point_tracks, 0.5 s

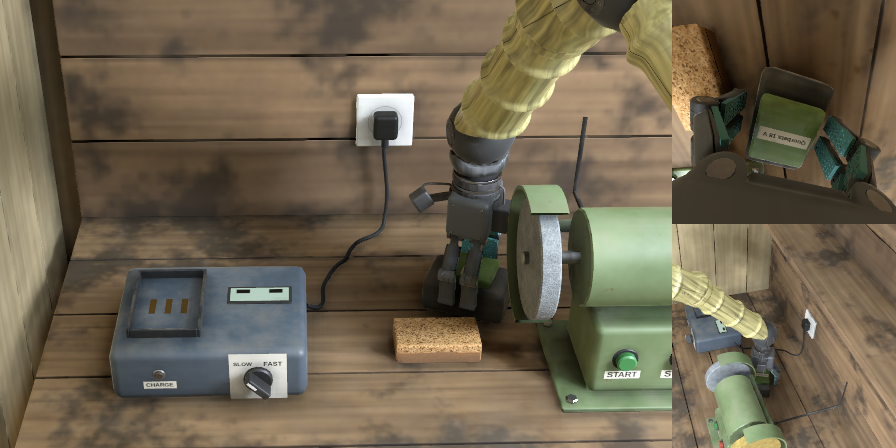R 182 76 1537, -1 84 54, 36 -50 79, 96. Camera 930, 1 -84 -54
0: (473.7, 203.7, 1.473)
1: (455.6, 301.6, 1.492)
2: (478.5, 256.1, 1.583)

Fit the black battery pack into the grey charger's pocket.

0: (473.7, 206.8, 1.474)
1: (459.6, 296.3, 1.509)
2: (474.6, 266.3, 1.569)
